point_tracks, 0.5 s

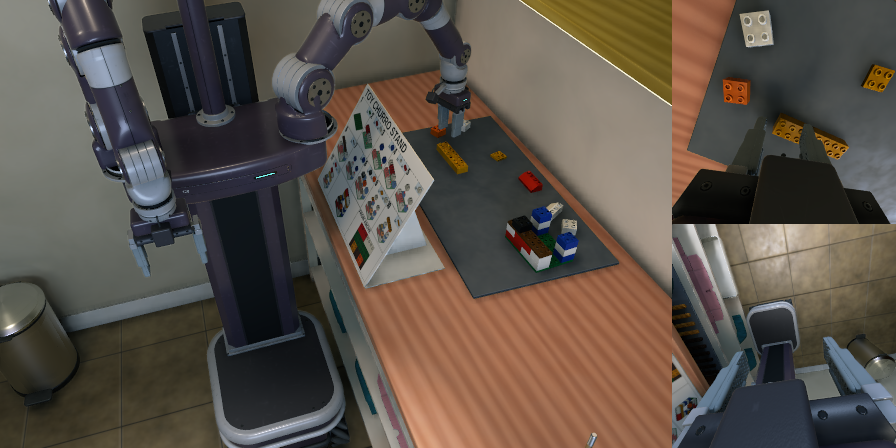R -298 68 1084, 6 75 66, -96 22 -17, 94. L 317 -269 1635, 7 75 65, 55 52 -65, 43. Base. Camera 975, -6 -75 -66
0: (157.0, 210.2, 1.004)
1: (204.6, 252.4, 1.093)
2: (142.6, 266.9, 1.074)
10: (451.5, 88.0, 1.557)
11: (456.5, 131.5, 1.615)
12: (441.1, 122.2, 1.656)
base: (0.000, 0.000, 0.000)

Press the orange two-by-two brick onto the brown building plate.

0: (157.1, 210.0, 1.005)
1: (204.6, 252.3, 1.094)
2: (142.6, 266.6, 1.075)
10: (440.0, 81.9, 1.626)
11: (445.5, 123.6, 1.685)
12: (430.3, 115.1, 1.725)
